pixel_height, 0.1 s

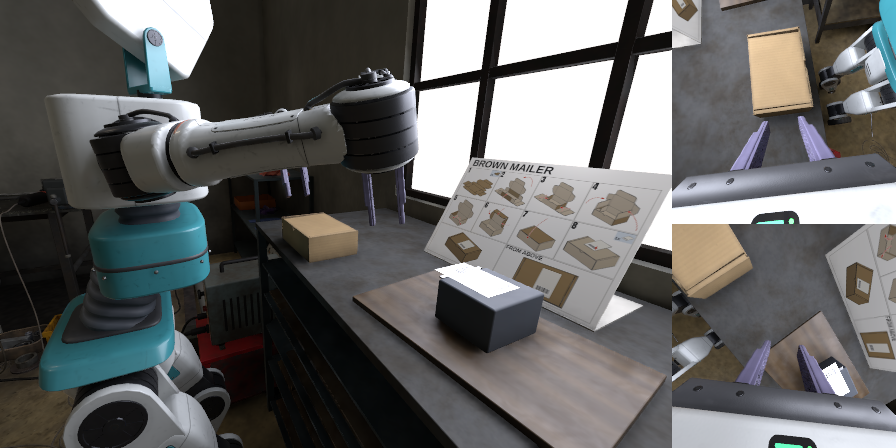R 111 171 633, 15 99 0, 97 -14 -21, 50. L -124 189 1009, 20 91 -38, -88 0 -47, 53. Base. Camera 324, 0 28 96, 100 -1 0

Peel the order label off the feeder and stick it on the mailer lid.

R402221154494527493500 L297192134500500500500 B500500500
